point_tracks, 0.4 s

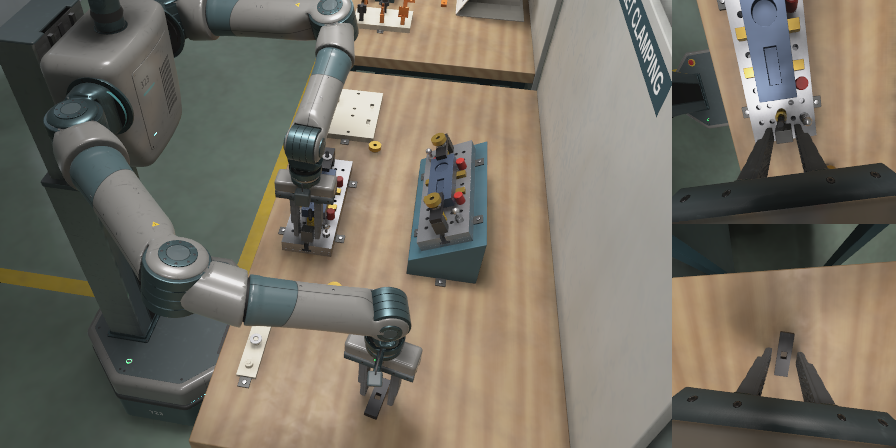R 81 323 1157, -1 69 72, -92 -28 26, 44. L -66 16 1410, -1 69 72, 98 14 -12, 37. Base. Camera 1936, 1 -69 -72
0: (381.1, 358.3, 1.070)
1: (393.0, 397.2, 1.148)
2: (361.7, 385.5, 1.165)
10: (305.3, 192.7, 1.323)
11: (318.7, 231.6, 1.407)
12: (294.7, 228.2, 1.413)
base: (0.000, 0.000, 0.000)

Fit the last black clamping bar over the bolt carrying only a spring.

0: (381.0, 362.4, 1.080)
1: (382.9, 396.8, 1.164)
2: (371.3, 392.5, 1.170)
10: (305.1, 184.4, 1.305)
11: (318.6, 224.3, 1.388)
12: (294.3, 220.9, 1.395)
